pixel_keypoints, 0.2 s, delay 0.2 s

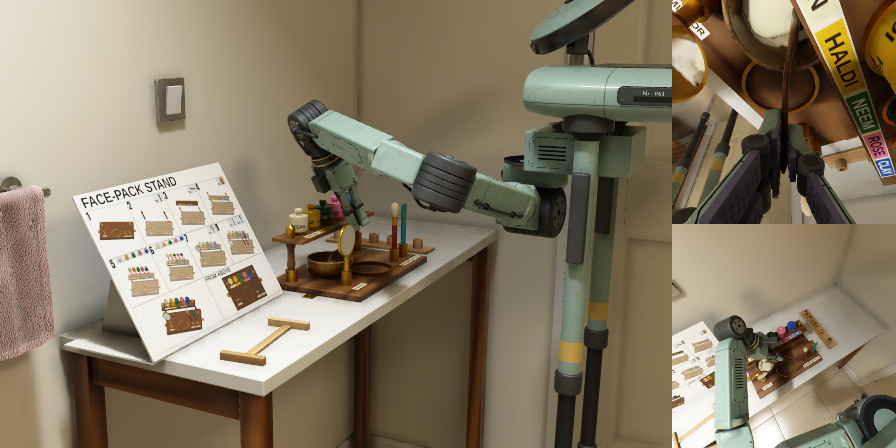R 43 -7 1831, 40 83 40, -50 -17 85, 4. Base. Camera 1324, 0 -98 -22

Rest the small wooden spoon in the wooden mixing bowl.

R497423499518498499514496496 B500500500
